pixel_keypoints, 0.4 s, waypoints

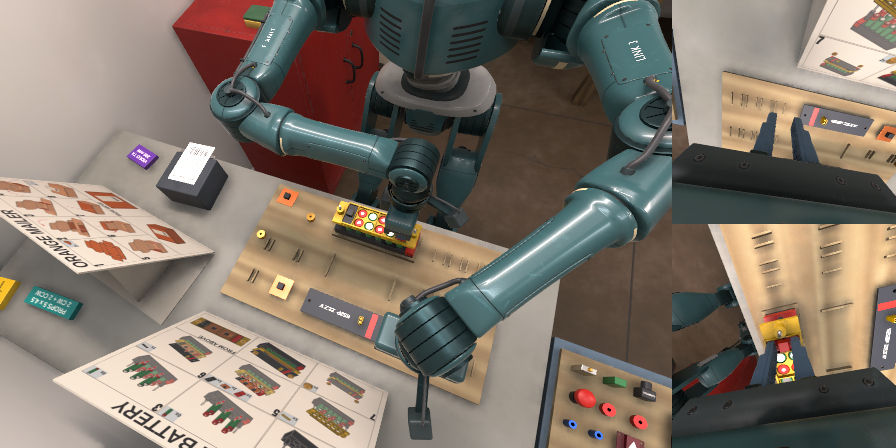R 134 8 655, 11 43 89, -39 85 -36, 21. L 120 201 512, 11 44 89, -92 -31 26, 22. Base. Camera 701, -11 -43 -89

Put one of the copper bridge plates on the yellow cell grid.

R564442464564479470557505469 B500500500
